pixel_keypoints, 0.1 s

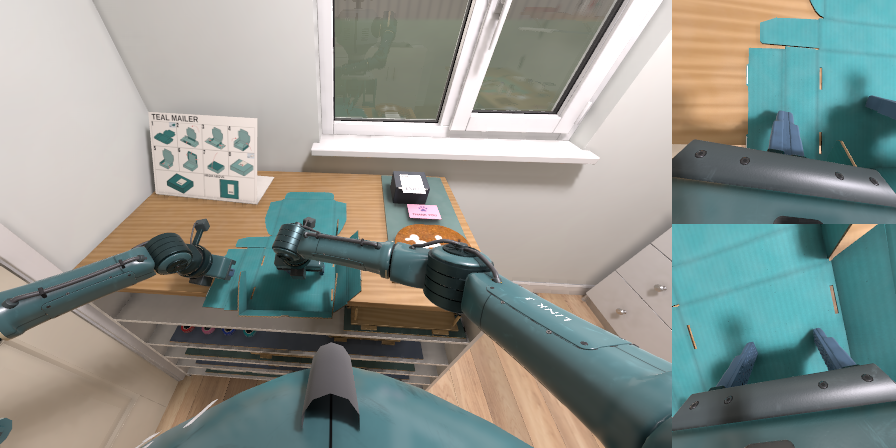R -85 128 676, 2 44 90, 100 4 -5, 79. L -284 127 644, 12 35 93, 97 13 -18, 0. Base. Camera 1422, 0 -73 -68

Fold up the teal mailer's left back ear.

R462550511450570510488572508 L366534571396552559386550558 B500500500
